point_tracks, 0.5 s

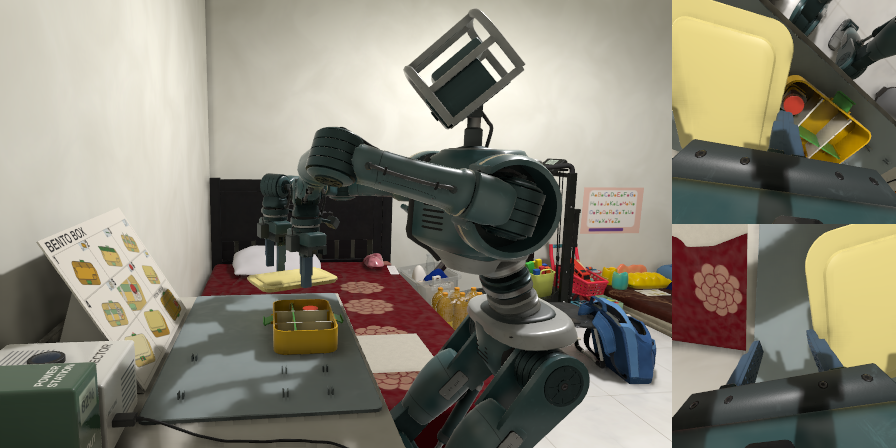R -160 108 1299, -2 98 17, 49 16 -85, 62. L -69 135 1148, -1 99 15, 51 13 -85, 0. Base. Camera 422, 1 -99 -16
0: (274.3, 218.9, 1.279)
1: (268.3, 260.4, 1.334)
2: (280.5, 267.7, 1.264)
10: (305.1, 230.0, 1.130)
11: (307.2, 282.0, 1.139)
12: (303.2, 280.1, 1.156)
base: (0.000, 0.000, 0.000)

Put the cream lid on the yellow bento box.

0: (264.7, 221.6, 1.205)
1: (253.6, 266.7, 1.250)
2: (277.0, 272.5, 1.198)
10: (317.1, 229.8, 1.102)
11: (320.1, 282.7, 1.115)
12: (313.3, 281.0, 1.128)
